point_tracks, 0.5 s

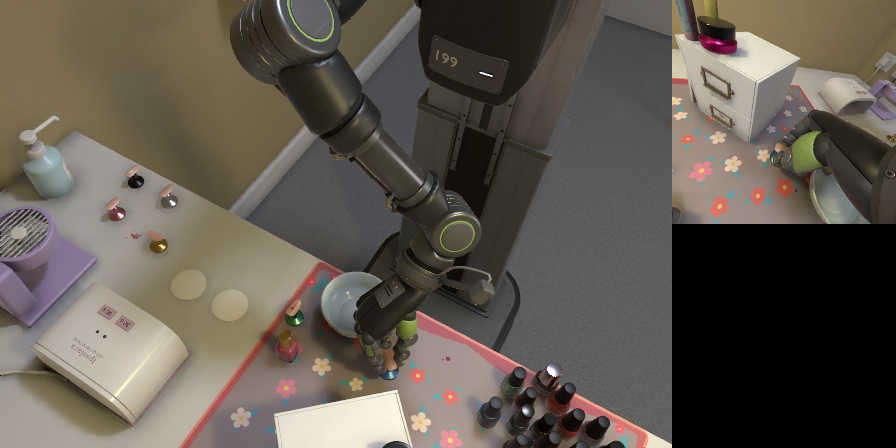R 76 187 847, 19 81 55, -95 29 -10, 1, tips 16 41 113, 19 66 113, 7 50 66, -12 46 59, -26 44 55. Camera 876, 0 -59 -81
0: (377.1, 294.1, 0.780)
1: (397.5, 357.3, 0.848)
2: (383.0, 362.0, 0.846)
3: (0.016, 0.041, 0.113)
4: (0.019, 0.066, 0.113)
5: (0.007, 0.050, 0.066)
6: (-0.012, 0.046, 0.059)
7: (-0.026, 0.044, 0.055)

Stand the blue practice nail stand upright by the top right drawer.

0: (327.9, 237.5, 0.809)
1: (342.5, 308.2, 0.871)
2: (328.4, 308.7, 0.873)
3: (0.016, 0.045, 0.111)
4: (0.019, 0.062, 0.112)
